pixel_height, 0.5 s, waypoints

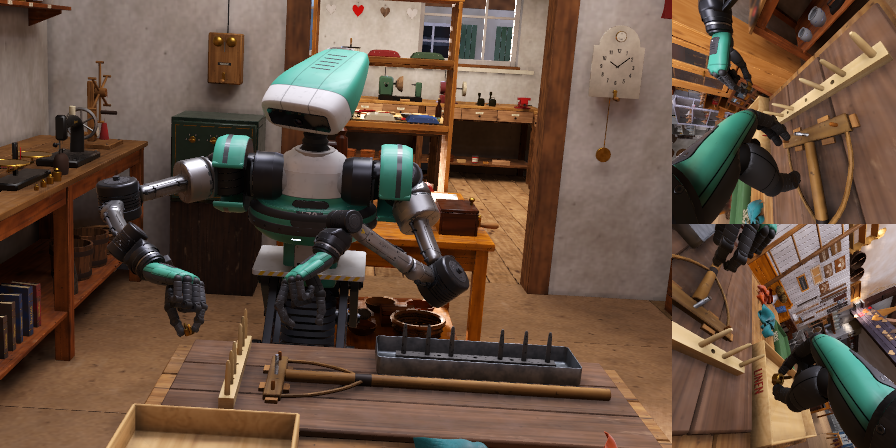R -244 537 1519, 21 82 -53, 88 -39 -25, 5, tips 14 32 124, 16 61 125, 7 44 67, -10 41 59, -22 41 54. L -34 557 1654, 16 91 -37, 93 -1 38, 47, tips 15 -16 124, 24 -77 126, 6 -77 125, -10 -40 66, -21 -39 60. Base. Camera 689, 1 21 98, 100 -5 0

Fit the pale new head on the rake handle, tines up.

R187326152500500500495t500505499i500497499m500500500r500500500l500500500 L237324124500544500501t500500500m500500500r500500499l500500500 B500500500
